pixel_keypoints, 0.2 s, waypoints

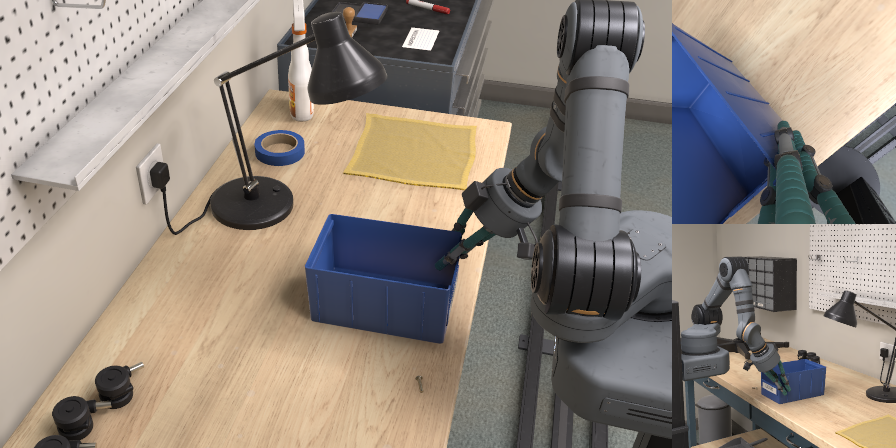R 188 61 1336, -50 57 65, 32 -58 75, 13. Camera 935, 0 -79 -61

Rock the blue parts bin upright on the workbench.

R649493501607558506609548499
